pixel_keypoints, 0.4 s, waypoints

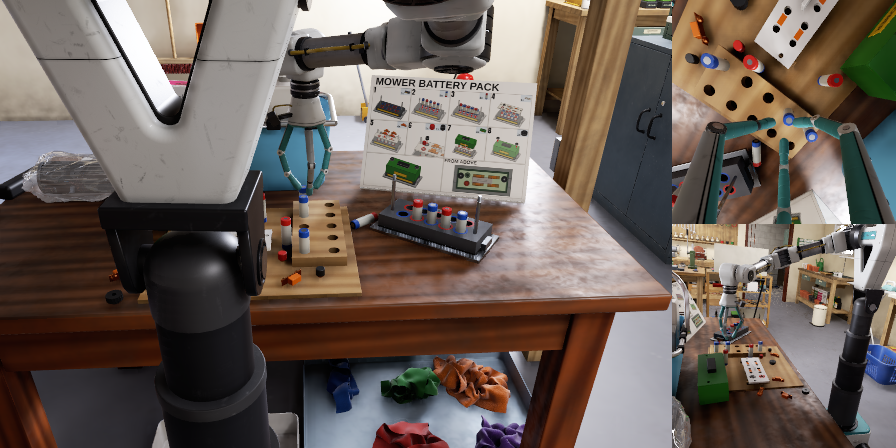R -62 -83 1188, 0 88 47, -19 -46 87, 31, tips 0 -21 199, 18 11 199, -19 11 200. Base. Camera 596, 0 -88 -47

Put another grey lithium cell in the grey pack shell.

R465372505468457503465441508t500501500i500500500m500500500 B500500500
